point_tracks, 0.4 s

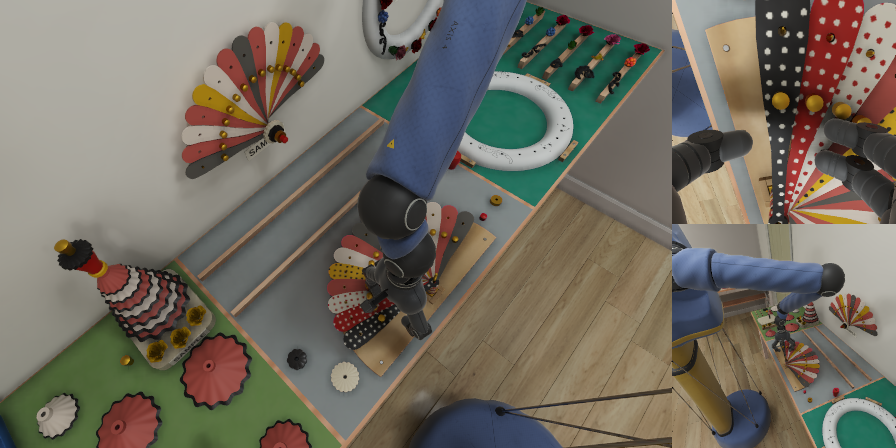R 124 172 774, 6 50 87, -52 -72 45, 58, tips 0 -39 163, 15 44 168, -15 39 166. Base. Camera 1590, -8 -51 -86
0: (399.5, 285.1, 0.671)
1: (405.9, 321.1, 0.757)
2: (383.5, 290.4, 0.792)
3: (0.000, -0.039, 0.163)
4: (0.015, 0.044, 0.168)
5: (-0.015, 0.039, 0.166)
base: (0.000, 0.000, 0.000)

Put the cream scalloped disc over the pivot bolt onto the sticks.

0: (395.5, 280.8, 0.617)
1: (398.7, 322.0, 0.702)
2: (383.1, 286.0, 0.739)
3: (0.000, -0.040, 0.164)
4: (0.015, 0.039, 0.166)
